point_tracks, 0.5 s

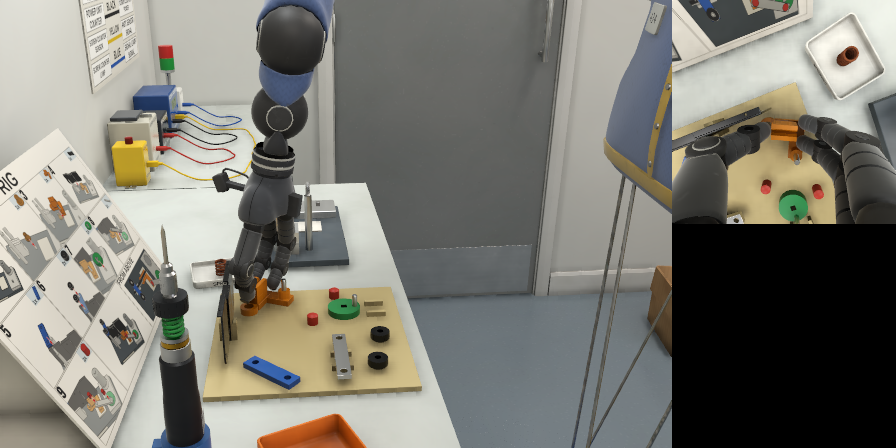R -119 86 1045, -16 91 39, 35 -32 88, 34, tips 0 -29 177, 15 28 178, -15 28 178. Camera 520, -1 -93 -38
0: (265.8, 207.1, 0.998)
1: (247.5, 287.3, 1.022)
2: (263.8, 273.2, 1.069)
3: (0.000, -0.029, 0.177)
4: (0.015, 0.028, 0.178)
5: (-0.015, 0.028, 0.178)

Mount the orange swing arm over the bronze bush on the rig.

0: (265.9, 207.1, 0.998)
1: (251.1, 284.3, 1.031)
2: (260.8, 275.9, 1.059)
3: (0.000, -0.013, 0.172)
4: (0.015, 0.016, 0.175)
5: (-0.015, 0.016, 0.175)
